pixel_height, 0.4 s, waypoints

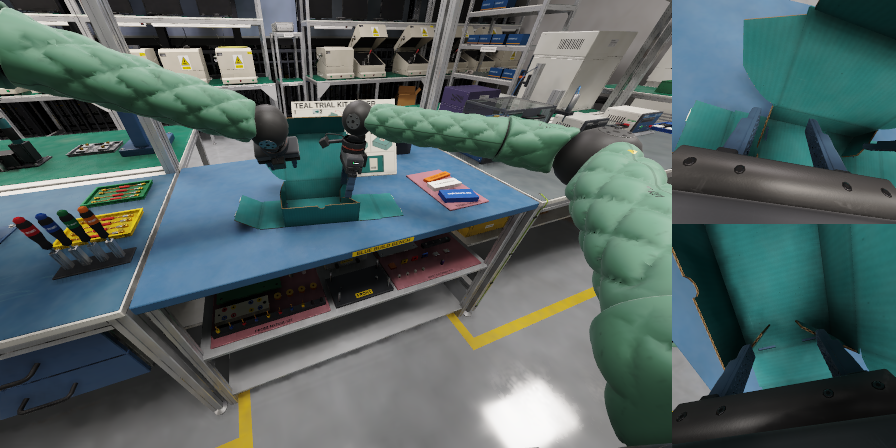R 33 374 662, -13 99 -1, -14 -1 99, 77. L -159 299 667, -6 72 69, 99 -6 15, 56. Base. Head -8 38. Camera 457, 0 62 78, 100 0 0

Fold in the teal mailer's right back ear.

R345189074499500499501 L249175138471504488500 B500500500
